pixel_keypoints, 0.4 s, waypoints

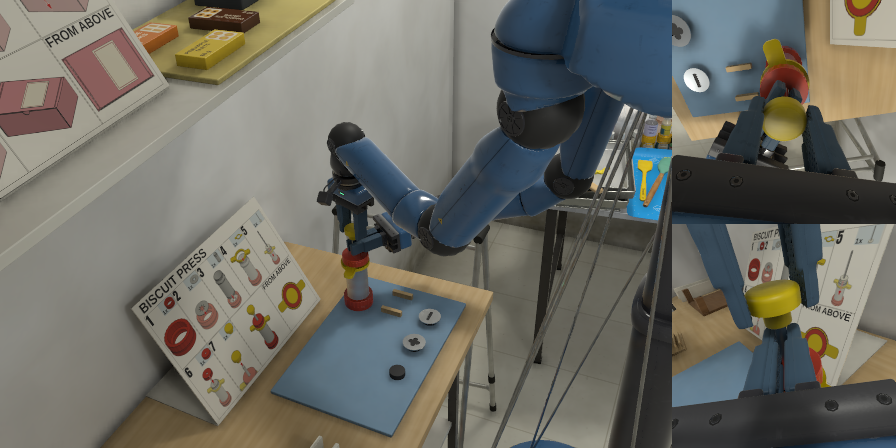R 40 50 1657, -90 35 -25, -41 -50 77, 9. L 38 12 1632, 8 82 57, -68 -38 63, 38. Base. Camera 1165, -8 -82 -57

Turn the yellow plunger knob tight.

R563504500519536502515529498 L512438500518497501514517499 B500500500
